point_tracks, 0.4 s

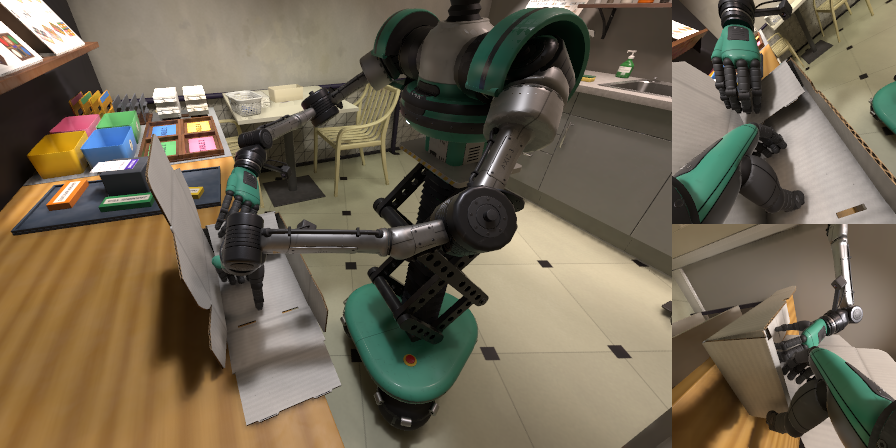R -234 14 690, -53 84 11, 48 40 -78, 55, tips 15 12 124, 21 82 125, 4 82 126, -13 83 122, -27 85 109. L -165 129 614, -2 83 56, 48 50 -72, 66, tips 16 -7 125, 21 -87 125, 4 -88 125, -13 -88 122, -27 -90 109. Base. Camera 1291, 0 -82 -57
0: (256.6, 183.2, 0.678)
1: (225.6, 222.6, 0.720)
2: (233.1, 237.0, 0.661)
3: (0.015, 0.012, 0.124)
4: (0.021, 0.082, 0.125)
5: (0.004, 0.082, 0.126)
6: (-0.013, 0.083, 0.122)
7: (-0.027, 0.085, 0.109)
10: (241.8, 239.7, 0.547)
11: (257.7, 303.1, 0.584)
12: (245.0, 274.8, 0.645)
13: (0.016, -0.007, 0.125)
14: (0.021, -0.087, 0.125)
15: (0.004, -0.088, 0.125)
16: (-0.013, -0.088, 0.122)
17: (-0.027, -0.090, 0.109)
base: (0.000, 0.000, 0.000)

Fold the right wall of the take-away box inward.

0: (255.5, 185.7, 0.678)
1: (224.8, 224.6, 0.721)
2: (232.1, 239.3, 0.664)
4: (0.021, 0.080, 0.125)
5: (0.004, 0.081, 0.126)
6: (-0.013, 0.082, 0.122)
7: (-0.027, 0.084, 0.109)
10: (243.2, 248.6, 0.555)
11: (258.7, 307.6, 0.597)
12: (248.1, 284.2, 0.648)
13: (0.016, -0.016, 0.124)
15: (0.003, -0.082, 0.126)
16: (-0.013, -0.088, 0.121)
17: (-0.027, -0.091, 0.109)
